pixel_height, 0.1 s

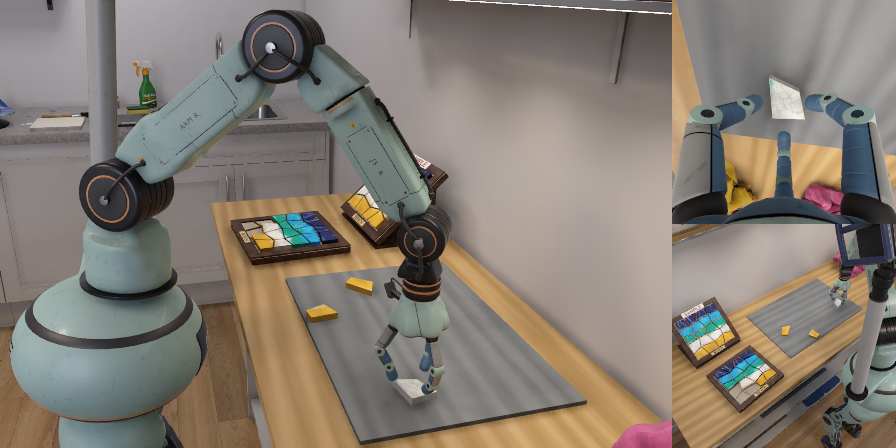R 139 602 879, 0 100 0, 100 0 -7, 55, tips 0 -35 146, 31 18 146, -30 18 147. Base. Camera 654, 1 36 93, 100 -1 0

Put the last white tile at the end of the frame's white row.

R413375047499500498499t500499500i499500500m500500500 B500500500
